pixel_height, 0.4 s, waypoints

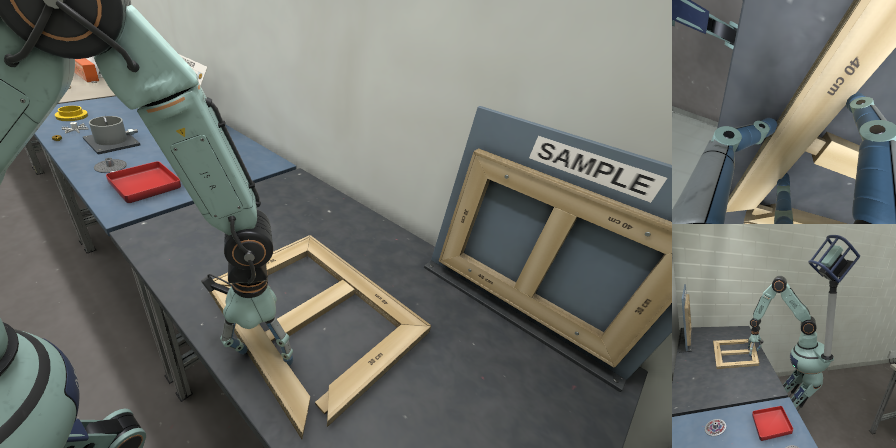R -114 609 448, -3 100 -2, 80 3 60, 102, tips 0 -18 148, 69 39 147, -69 39 147. Base. Camera 629, 5 57 82, 100 -8 0

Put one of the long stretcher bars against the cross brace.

R255340019500496500485t500509496i497494502m504493502 B500500500
